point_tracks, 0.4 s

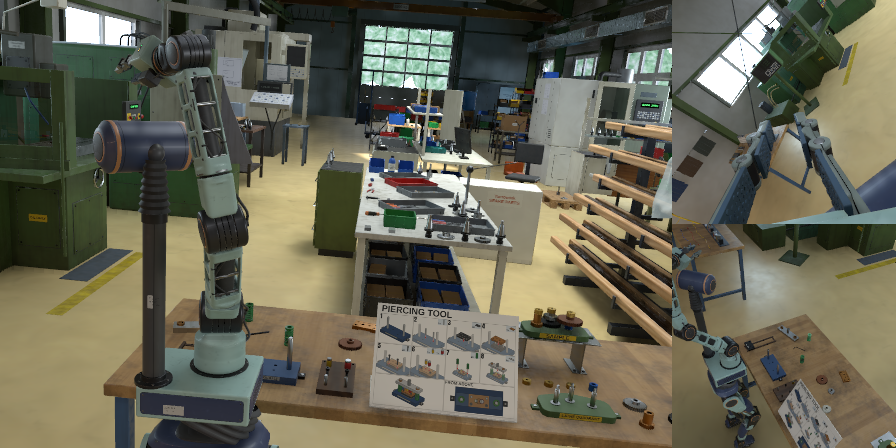R -465 -343 1359, -65 -5 76, 66 45 60, 30. Base. Camera 906, 8 -97 -23
0: (152.3, 63.9, 1.269)
1: (120.3, 65.1, 1.345)
2: (139.2, 78.4, 1.374)
base: (0.000, 0.000, 0.000)

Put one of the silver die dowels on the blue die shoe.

0: (197.2, 69.0, 1.324)
1: (166.6, 75.0, 1.406)
2: (183.6, 88.4, 1.430)
